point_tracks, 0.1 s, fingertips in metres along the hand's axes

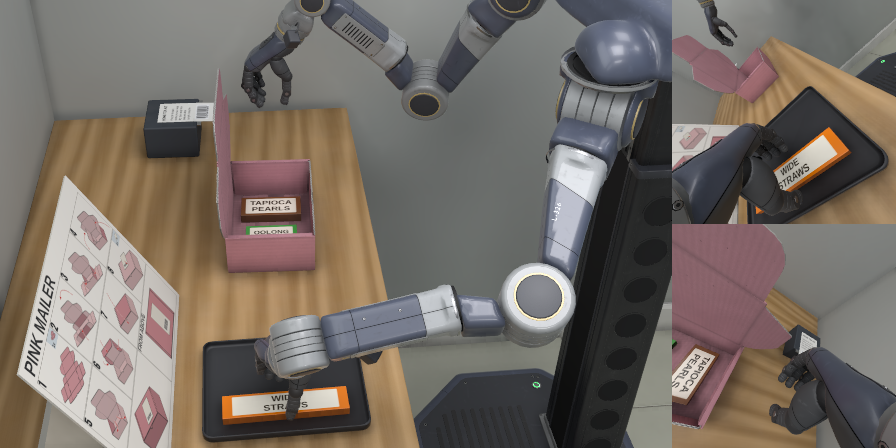R -126 -244 1810, 14 78 61, -98 2 20, 33, tips 15 23 124, 21 71 125, 4 70 125, -12 71 121, -27 74 109. L -70 251 1383, -12 80 59, 12 60 -79, 59, tips 15 -10 125, 21 -83 126, 4 -84 126, -13 -84 121, -26 -83 111. Base. Camera 1080, 1 -79 -61
0: (258.9, 42.9, 1.737)
1: (283.7, 97.3, 1.805)
2: (257.7, 98.7, 1.815)
3 thumb: (0.015, 0.023, 0.124)
4 index: (0.021, 0.071, 0.125)
5 middle: (0.004, 0.070, 0.125)
6 ring: (-0.012, 0.071, 0.121)
7 little: (-0.027, 0.074, 0.109)
10: (295.9, 332.7, 1.313)
11: (290.2, 411.3, 1.352)
12: (286.1, 372.0, 1.414)
13 thumb: (0.015, -0.010, 0.125)
14 index: (0.021, -0.083, 0.126)
15 middle: (0.004, -0.084, 0.126)
16 ring: (-0.013, -0.084, 0.121)
17 little: (-0.026, -0.083, 0.111)
base: (0.000, 0.000, 0.000)

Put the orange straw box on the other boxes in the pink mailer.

0: (259.0, 42.8, 1.737)
1: (284.0, 97.2, 1.805)
2: (257.7, 98.6, 1.815)
10: (296.5, 341.6, 1.324)
11: (290.8, 419.6, 1.363)
12: (286.4, 380.4, 1.425)
13 thumb: (0.015, -0.009, 0.125)
17 little: (-0.027, -0.087, 0.109)
